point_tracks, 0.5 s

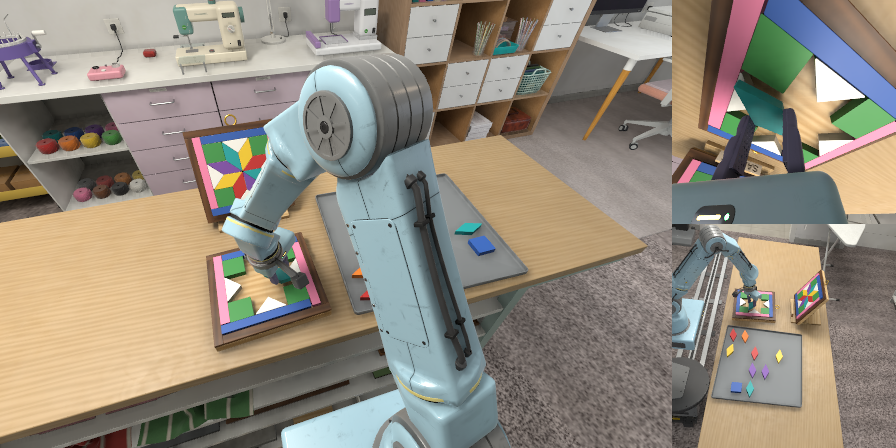R -134 119 704, 6 62 78, -43 73 -54, 33. Base. Head -17 45. Camera 1507, 0 -71 -71
0: (261.4, 245.9, 0.610)
1: (280.8, 266.8, 0.718)
2: (268.0, 286.5, 0.689)
base: (0.000, 0.000, 0.000)
head: (-0.297, 0.784)

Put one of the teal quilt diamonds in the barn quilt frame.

0: (262.1, 248.5, 0.615)
1: (280.1, 270.5, 0.721)
2: (269.8, 286.6, 0.697)
